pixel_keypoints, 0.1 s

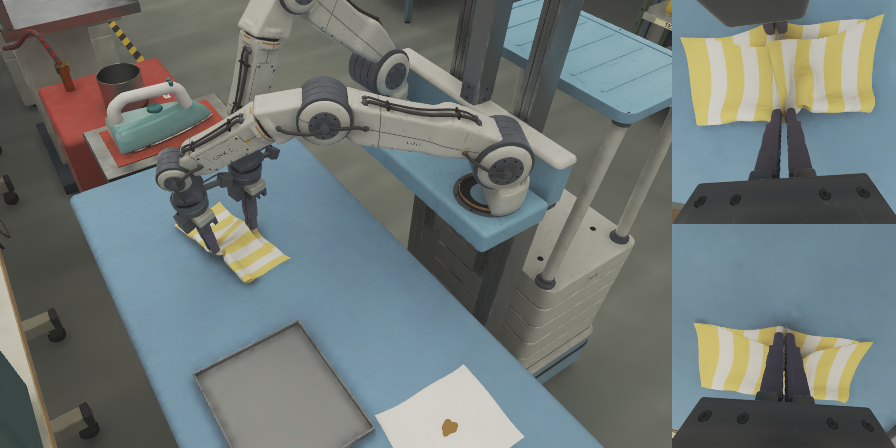R -191 -4 1258, -3 70 72, 72 51 -47, 2. L -267 47 1200, 10 60 80, 72 51 -47, 7. Camera 1745, 0 -71 -70

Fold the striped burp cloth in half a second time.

R411427488412483490416489493 L361472489379530489369517491
